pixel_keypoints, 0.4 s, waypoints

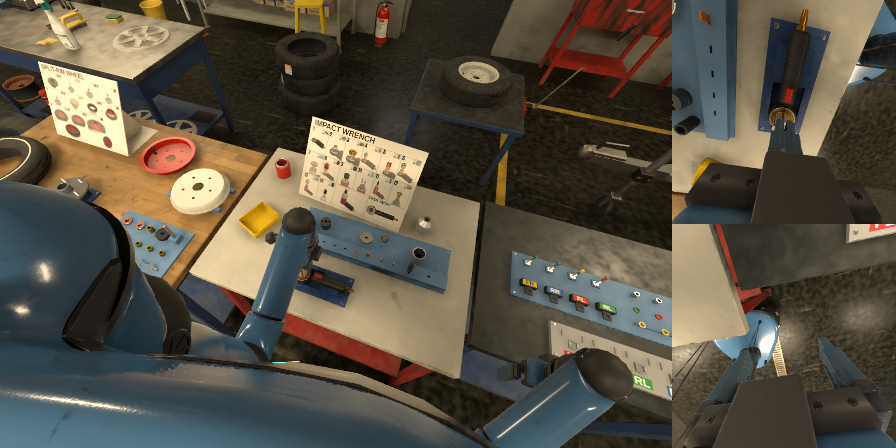R 440 372 655, -1 55 83, 94 29 -18, 94. L -87 122 845, 0 55 83, -34 78 -52, 2. Base. Camera 1733, 1 -55 -83

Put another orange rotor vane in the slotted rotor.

R721729500661722500713750500 L467531506470562508472557502 B500500500
